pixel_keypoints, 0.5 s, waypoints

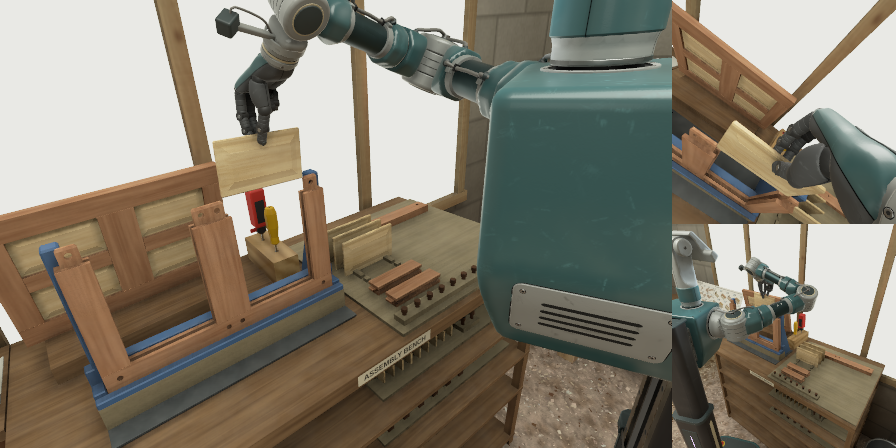R -136 -153 674, -1 91 42, -69 -31 66, 3, tips 15 37 125, 23 55 125, 5 53 125, -10 43 56, -22 41 51. Base. Camera 567, -8 -90 -43

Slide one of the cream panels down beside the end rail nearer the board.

R414264503425375508420373503t498521492i498491497m500489494r500500500l500500500 B500500500
